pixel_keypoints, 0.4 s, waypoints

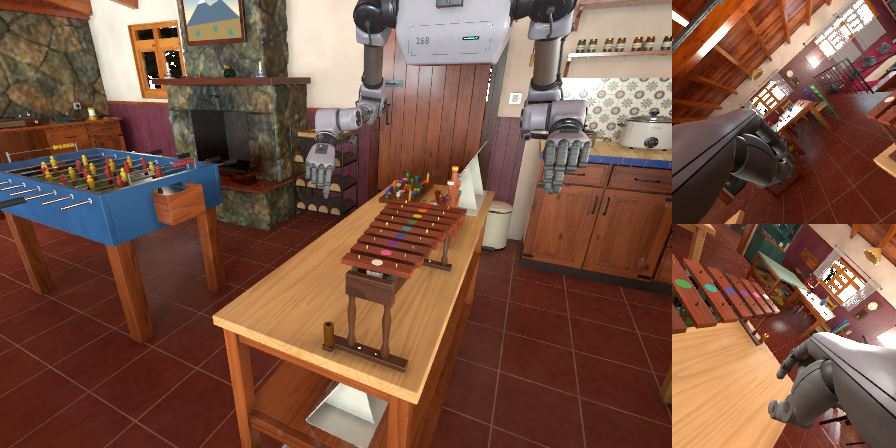R -33 -93 1036, -8 95 30, -9 29 -95, 17, tips 15 24 124, 22 69 125, 5 43 74, -11 40 66, -27 38 60. L 434 -76 718, -19 98 -10, 47 18 86, 0, tips 15 -42 124, 21 -52 126, 5 -50 125, -12 -41 60, -27 -39 55. Base. Camera 574, -1 -92 -38

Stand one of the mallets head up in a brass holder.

R491389500488449496487452504t500500500i500500500m500500500r500500500l500500500 L720358500t501495498i500503499m500501500r500500500l500500500 B498541483
